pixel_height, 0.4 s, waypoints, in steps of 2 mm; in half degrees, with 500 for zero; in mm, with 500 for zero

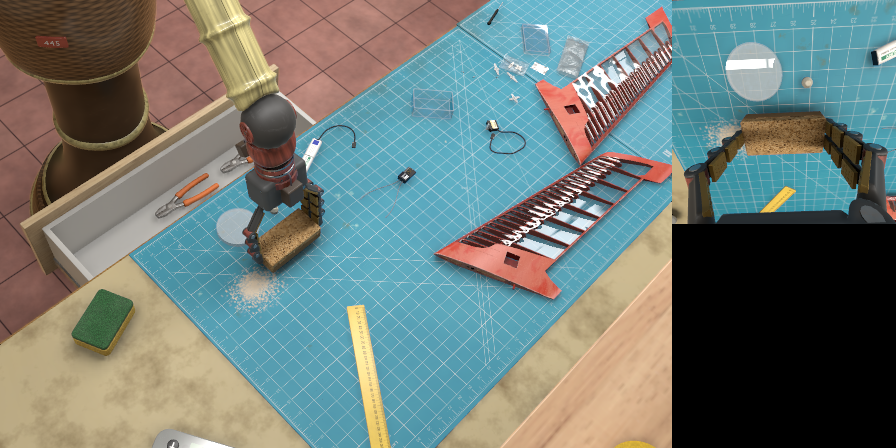R 2 1159 724, 12 99 -11, 71 -1 70, 116. Camera 2094, 7 84 54, 100 -8 0

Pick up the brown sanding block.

R250207463500500500490
